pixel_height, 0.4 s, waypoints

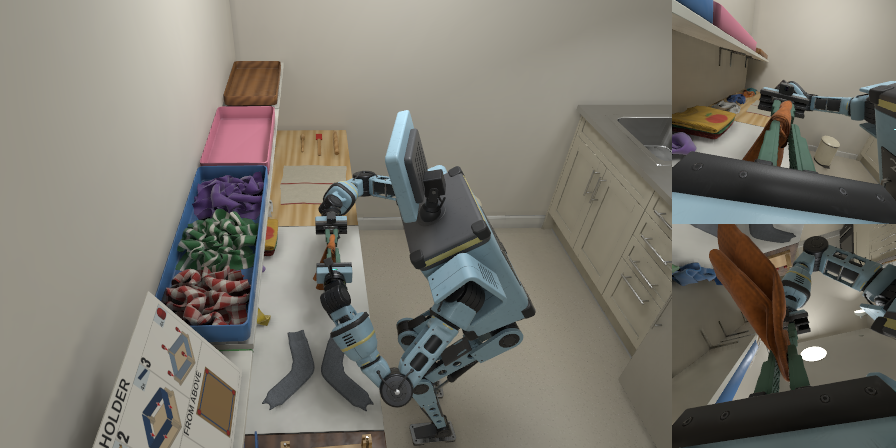R 4 1080 1262, 3 -1 -100, 100 -2 3, 13. L 9 1081 1214, -4 0 100, 100 -1 4, 14. Base. Camera 1348, 1 62 78, 100 -2 0

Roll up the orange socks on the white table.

R331242268500500500498 L332256267500500500499 B500500500
